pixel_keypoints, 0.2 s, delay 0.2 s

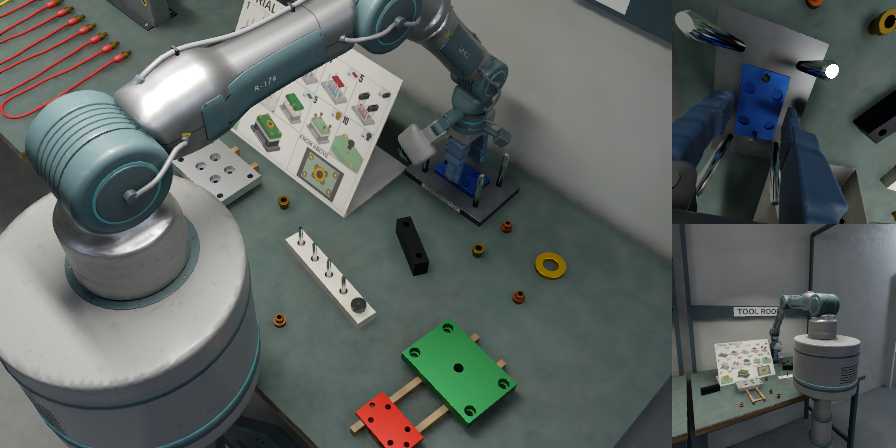R 236 -100 1479, -5 66 75, -71 50 -49, 60. Base. Camera 1156, 0 -62 -79

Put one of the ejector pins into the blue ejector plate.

R614373464609436459597447474 B500500500
